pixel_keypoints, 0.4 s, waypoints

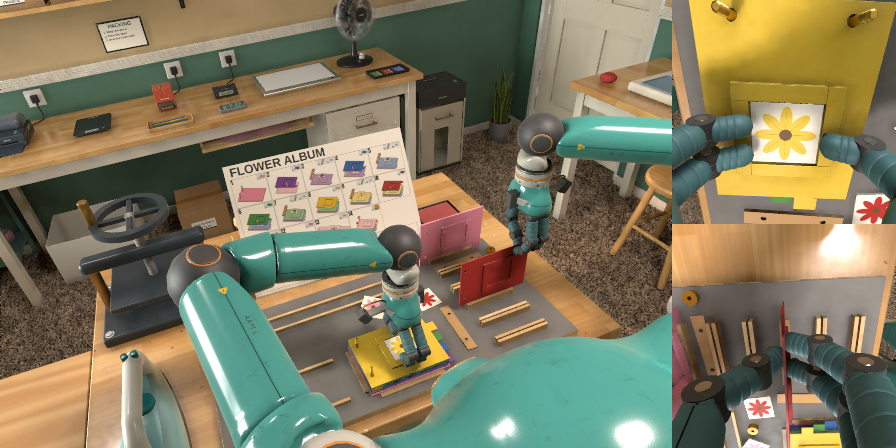R 360 39 934, 9 80 59, 34 53 -77, 0, tips 0 -6 145, 12 7 146, -12 7 147. L 123 225 888, 11 81 58, -34 -52 78, 45, tips 0 33 129, 12 -29 131, -12 -29 131. Base. Camera 1638, -10 -80 -59

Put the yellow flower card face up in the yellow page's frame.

R714411501700487501708494501t500522487i500484492m500480490 L563611501556660503574701496t500504502i500496501m500496501 B500500500
